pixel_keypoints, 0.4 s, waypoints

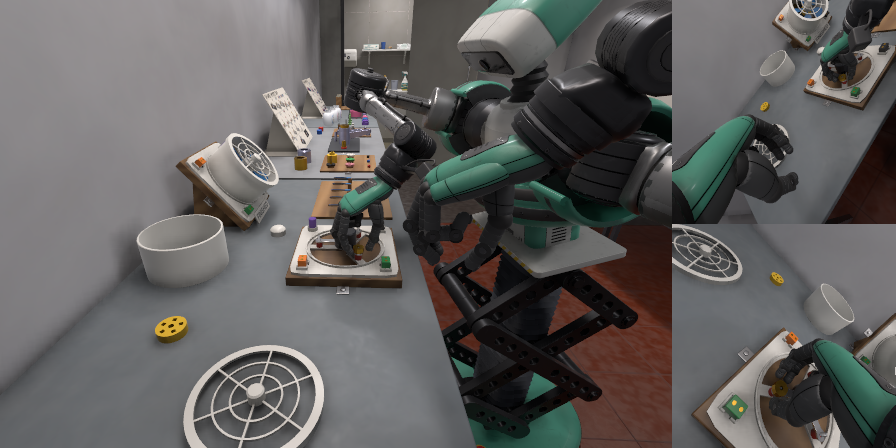R 45 43 668, 1 90 43, -98 8 -15, 26, tips 15 26 125, 23 67 125, 7 67 125, -10 41 65, -22 40 58. L 127 32 364, 2 90 44, 87 20 -44, 24, tips 15 -27 124, 24 -67 125, 6 -66 125, -10 -41 66, -21 -39 60. Camera 1237, -1 -90 -43

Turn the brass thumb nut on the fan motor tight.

R522446503529527512514536491t500500500i500500500m500499500r500499501l501500501 L634376500640551497594534503t500501500m500500500l500500500
